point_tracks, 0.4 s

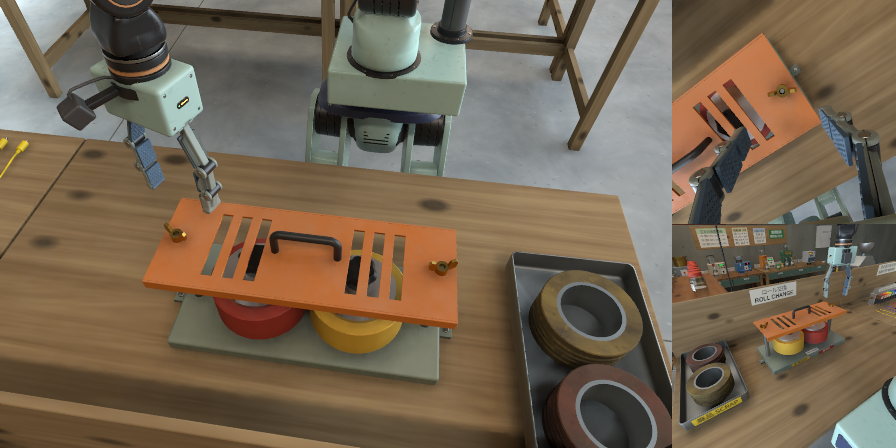R -210 -51 646, -2 64 77, -89 -37 29, 84. Base. Camera 729, 1 -63 -77
0: (155.7, 112.7, 0.554)
1: (210.9, 198.8, 0.631)
2: (149.8, 172.3, 0.661)
base: (0.000, 0.000, 0.000)

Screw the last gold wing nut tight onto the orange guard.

0: (204.0, 50.9, 0.569)
1: (262.3, 137.7, 0.653)
2: (181.4, 123.0, 0.671)
